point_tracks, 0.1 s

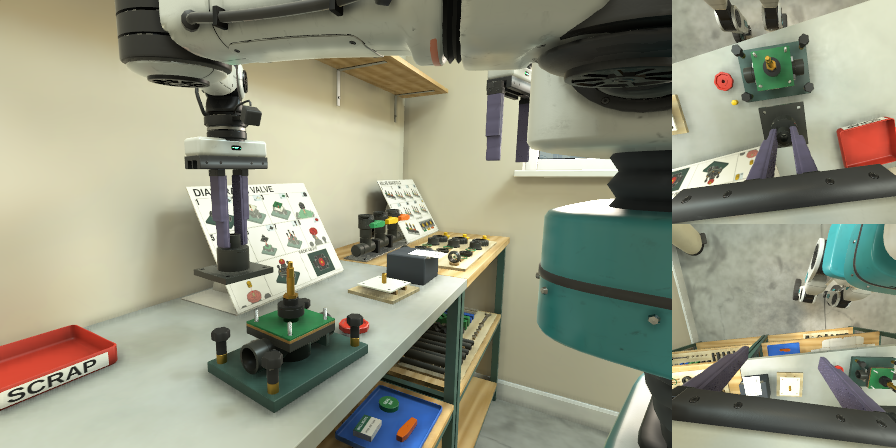R 345 -137 733, 0 99 13, -73 9 -67, 128. L -177 25 627, 1 99 13, -65 11 -76, 24. Base. Camera 1113, 0 -99 -13
0: (511.7, 92.1, 0.717)
1: (522.2, 155.7, 0.783)
2: (491.3, 153.1, 0.683)
10: (227.8, 167.0, 0.611)
11: (220.2, 239.7, 0.611)
12: (242.1, 236.1, 0.644)
base: (0.000, 0.000, 0.000)

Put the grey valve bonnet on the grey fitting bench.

0: (511.8, 92.1, 0.717)
1: (522.3, 155.7, 0.783)
2: (491.4, 153.1, 0.683)
10: (223.8, 196.6, 0.626)
11: (218.1, 267.1, 0.630)
12: (235.4, 263.2, 0.656)
